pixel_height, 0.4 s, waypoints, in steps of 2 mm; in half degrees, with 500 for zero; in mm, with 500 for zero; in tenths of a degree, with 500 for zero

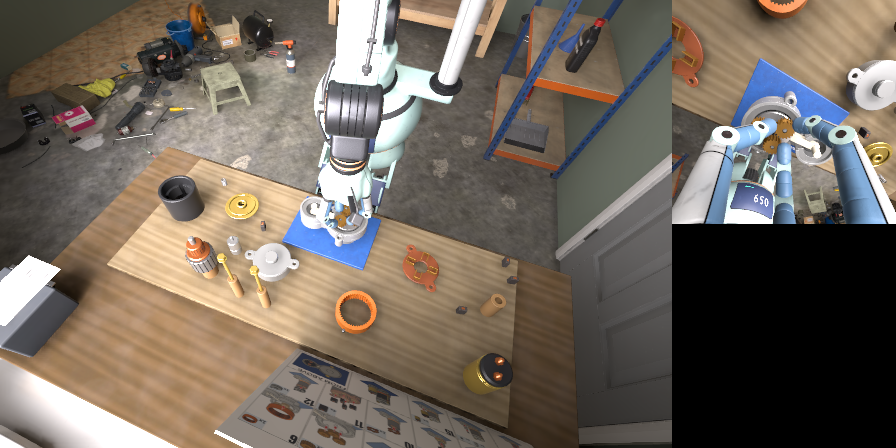R 33 529 387, -1 100 1, -94 -1 35, 25, tips 0 -18 147, 18 9 147, -20 12 147. Base. Camera 1438, 3 82 57, 100 -4 0

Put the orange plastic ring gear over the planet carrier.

R341215455500500500499t500498500i500501500m503498500
